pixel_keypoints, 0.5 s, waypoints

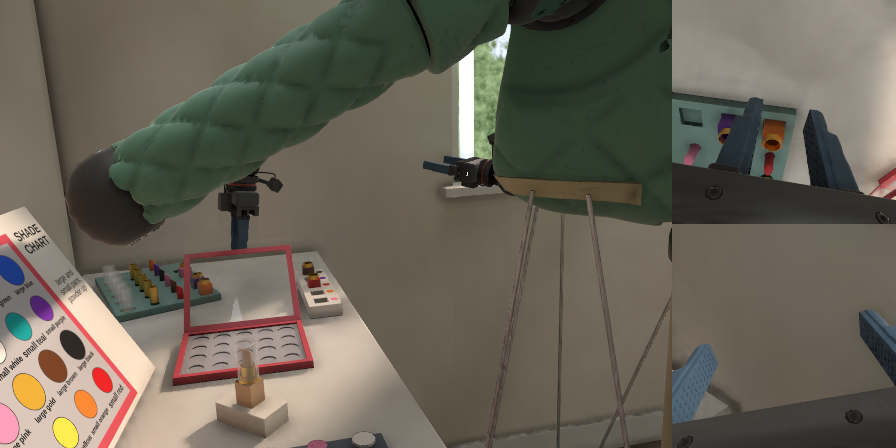R 270 -162 1443, -80 -24 54, 59 -21 78, 110. L -207 48 1165, -7 99 14, 43 16 -89, 33. Base. Camera 1155, -5 -98 -20

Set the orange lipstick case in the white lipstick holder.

R643420500 L369471473371561473363552472 B500500500
